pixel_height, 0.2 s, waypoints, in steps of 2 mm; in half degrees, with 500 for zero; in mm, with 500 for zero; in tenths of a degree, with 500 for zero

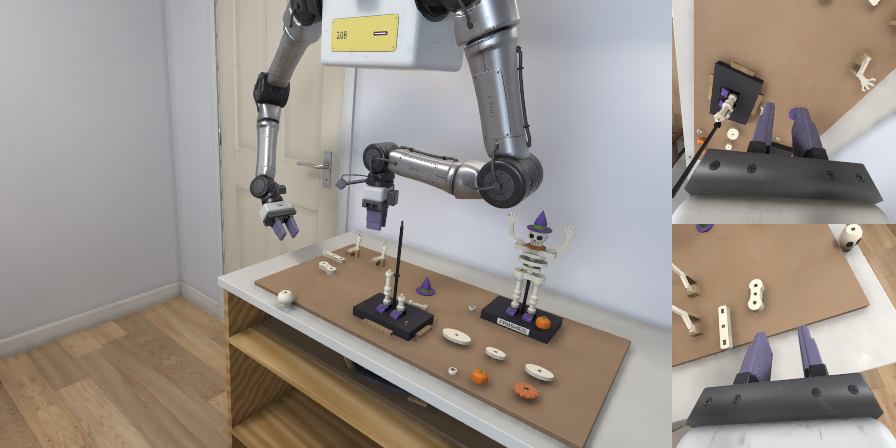R -123 465 1284, 50 62 -61, -77 -1 -64, 34. L 124 361 1105, -1 100 0, 43 0 90, 25. Base. Camera 1366, 2 32 95, 100 -5 0

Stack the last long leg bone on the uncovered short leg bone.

R287232451 L375222502 B492555475
